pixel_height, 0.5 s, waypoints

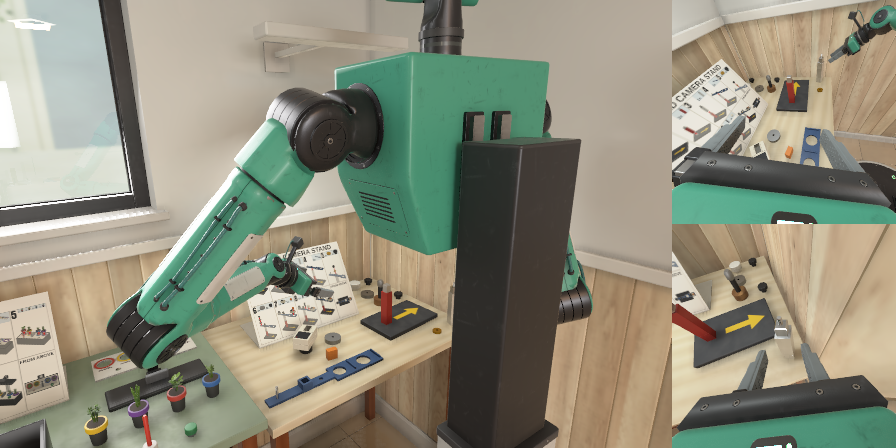R 438 615 1306, -31 66 68, 91 0 42, 49. L -70 462 1070, 53 46 71, 66 31 -69, 110. Base. Camera 766, -1 26 96, 100 3 0

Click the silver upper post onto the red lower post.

R452296106499499500500 L315281304 B500500500
